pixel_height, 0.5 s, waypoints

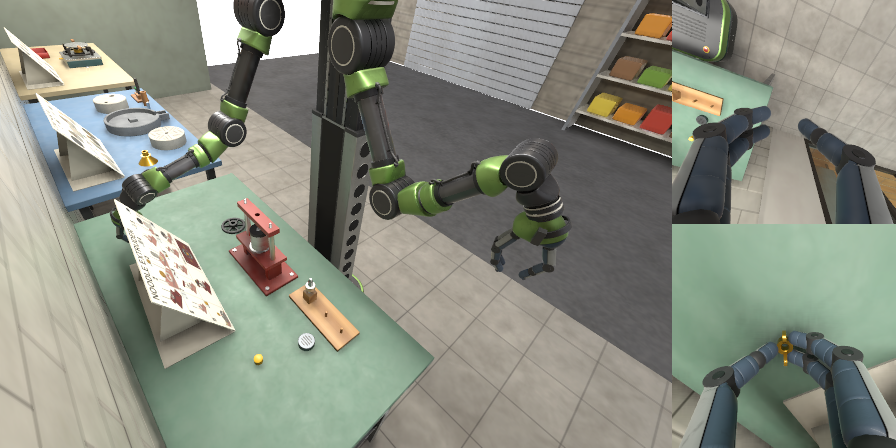R -637 839 801, 0 100 0, 97 0 22, 9, tips 0 -15 145, 12 13 146, -12 10 147. L 421 475 444, 0 100 0, 84 0 -54, 30, tips 0 24 146, 12 -23 147, -12 -23 147. Base. Camera 856, 6 65 75, 100 -9 0

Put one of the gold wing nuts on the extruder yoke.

R149229071500495500491t500510496i500493497m500493497 L512267381500500500501t500500500i500500500m500500500 B500500500
